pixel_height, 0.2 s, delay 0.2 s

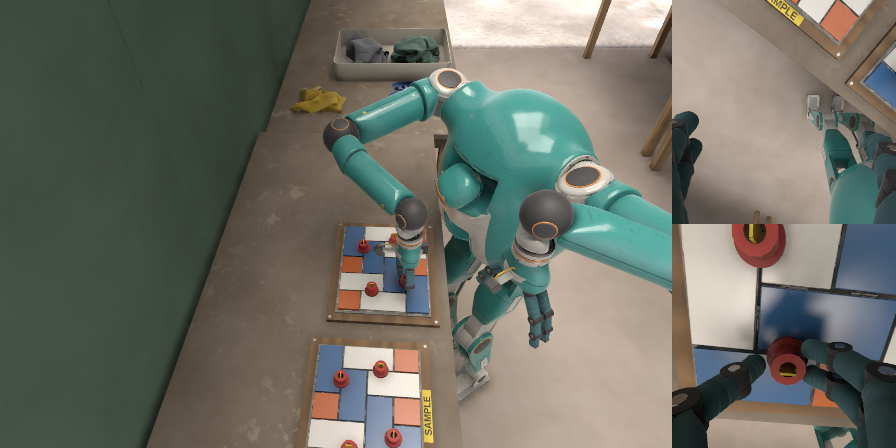R 131 944 704, 0 100 0, -5 0 100, 27, tips 0 -23 145, 12 22 146, -12 22 146. L 279 711 462, 0 100 0, -46 0 89, 126, tips 0 75 145, 12 -74 147, -12 -74 147. Base. Camera 995, -4 72 69, 100 5 0

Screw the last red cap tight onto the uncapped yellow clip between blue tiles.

R405278051500505500493t500504500i500496500m500496500 L509305284 B500500500
